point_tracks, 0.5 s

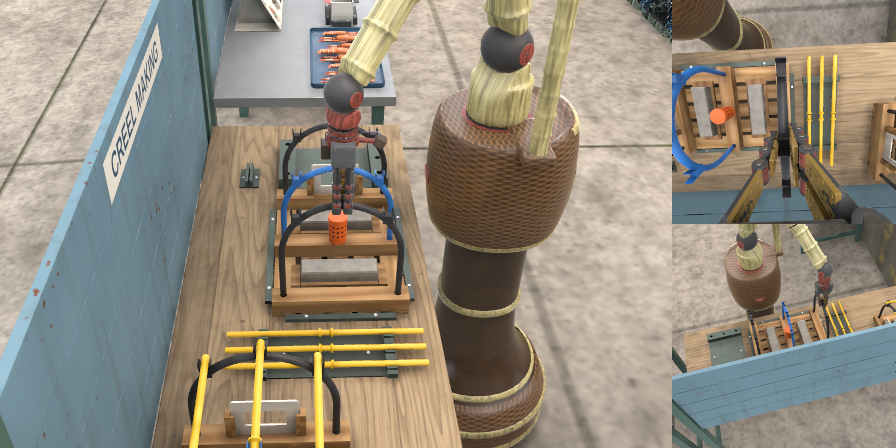R 13 -46 1682, -1 79 61, 3 61 -79, 15. Base. Camera 1324, 1 -79 -61
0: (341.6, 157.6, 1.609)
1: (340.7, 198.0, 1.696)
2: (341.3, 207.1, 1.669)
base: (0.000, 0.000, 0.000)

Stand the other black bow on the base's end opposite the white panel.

0: (341.4, 162.9, 1.617)
1: (340.6, 204.7, 1.698)
2: (341.0, 209.9, 1.683)
